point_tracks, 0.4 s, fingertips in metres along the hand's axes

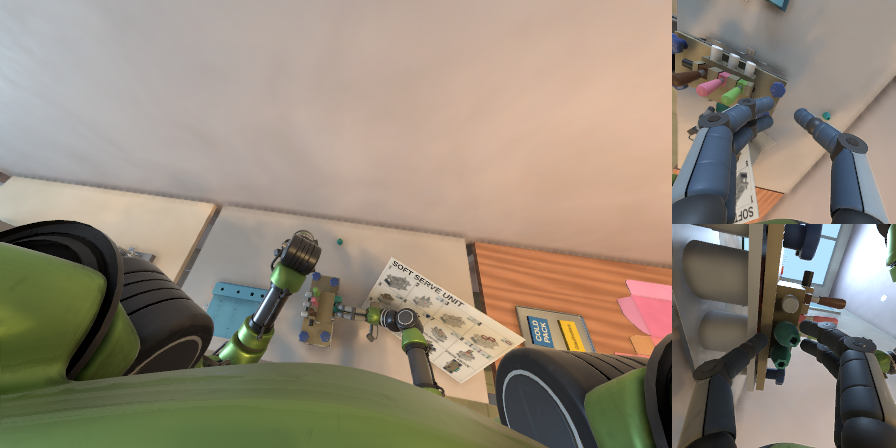R 19 311 809, -99 -14 8, -4 -27 -96, 35, tips 0 -27 146, 12 25 147, -12 25 146. L -93 123 746, 0 50 86, -18 -85 50, 22, tips 0 20 146, 12 -19 146, -12 -19 147. Base. Camera 975, 0 -51 -86
0: (373.5, 314.7, 0.800)
1: (340.3, 308.3, 0.835)
2: (340.1, 309.8, 0.782)
3 thumb: (0.000, -0.027, 0.146)
4 index: (0.012, 0.025, 0.147)
5 middle: (-0.012, 0.025, 0.146)
10: (302.6, 244.8, 0.642)
11: (306.4, 254.2, 0.756)
12: (307.9, 265.9, 0.735)
13 thumb: (0.000, 0.020, 0.146)
14 index: (0.012, -0.019, 0.146)
15 middle: (-0.012, -0.019, 0.147)
base: (0.000, 0.000, 0.000)

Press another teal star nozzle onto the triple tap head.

0: (372.3, 314.5, 0.800)
1: (339.3, 308.1, 0.836)
2: (339.0, 309.6, 0.783)
3 thumb: (0.000, -0.027, 0.145)
5 middle: (-0.012, 0.026, 0.146)
10: (302.5, 244.8, 0.642)
11: (306.4, 254.2, 0.756)
12: (307.8, 266.0, 0.735)
